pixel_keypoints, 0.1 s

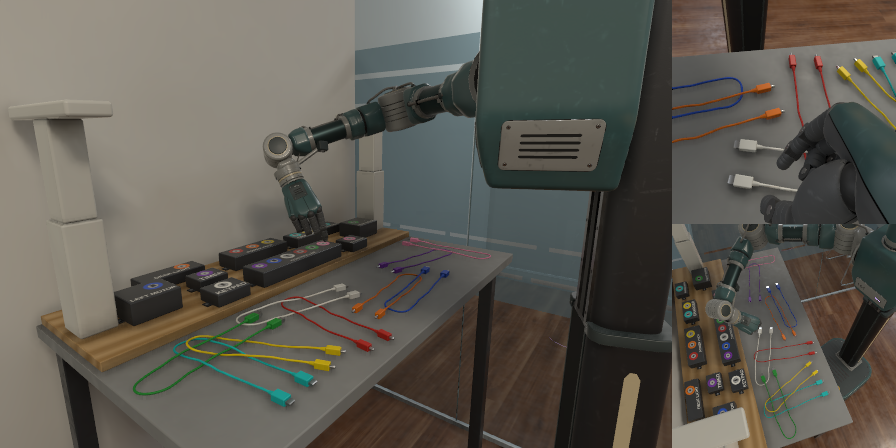R -34 21 986, 31 80 52, 30 43 -85, 14, tips 15 26 124, 15 68 125, 6 43 74, -10 40 66, -21 39 59. Base. Camera 402, -1 -97 -23

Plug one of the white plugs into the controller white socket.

R474461517486520512493529506t500500500i500500500m500500500l500500500 B500500500
